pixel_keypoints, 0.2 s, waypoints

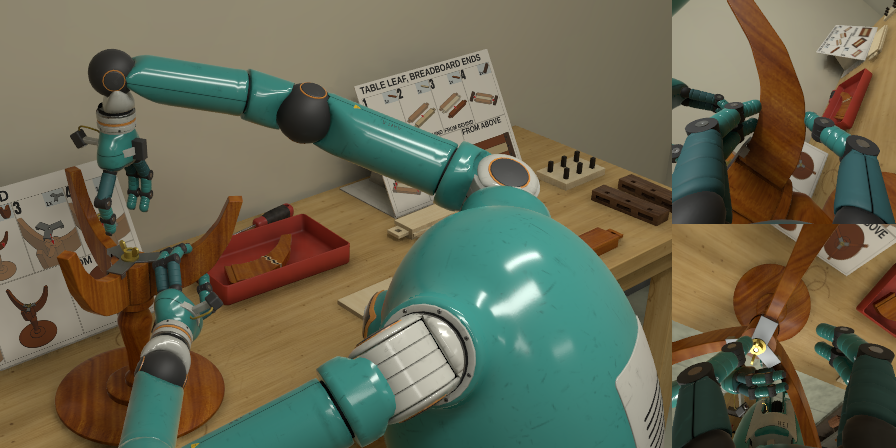R -336 -17 1775, -1 89 46, 34 -43 84, 70, tips 0 -44 146, 12 43 146, -12 43 147. L -227 70 1770, 9 -62 78, 52 69 49, 46, tips 0 29 145, 12 -32 146, -12 -35 146. Base. Camera 1122, 1 -89 -46

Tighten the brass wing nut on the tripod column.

R283379500278497505299469496t500512500i500488500m500488500 L341641500367580498346547502t500501500i500501500m500501500 B500500500
